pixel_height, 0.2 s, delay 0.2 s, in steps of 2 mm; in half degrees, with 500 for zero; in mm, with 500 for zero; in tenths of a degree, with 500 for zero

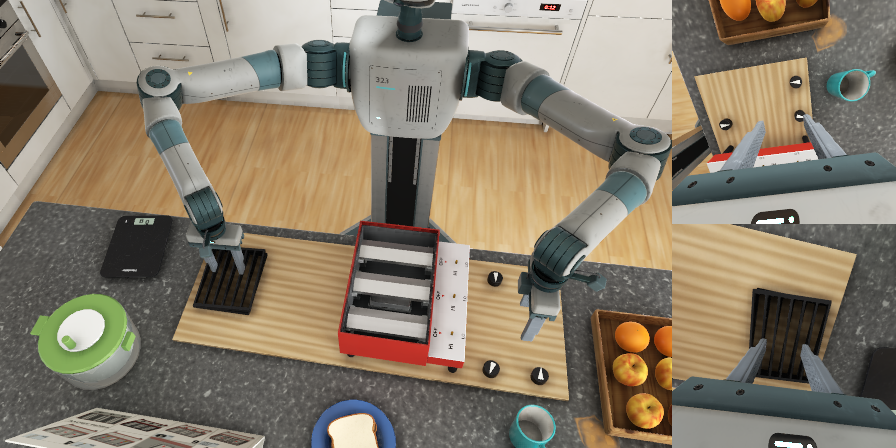R -352 1191 784, 0 100 1, -99 0 13, 65. L 358 1071 548, 1 100 0, -19 0 -98, 72. Base. Camera 2193, -4 79 61, 100 5 0

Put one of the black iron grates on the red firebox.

R228270490500499500500 L526318561500500500500 B500500500
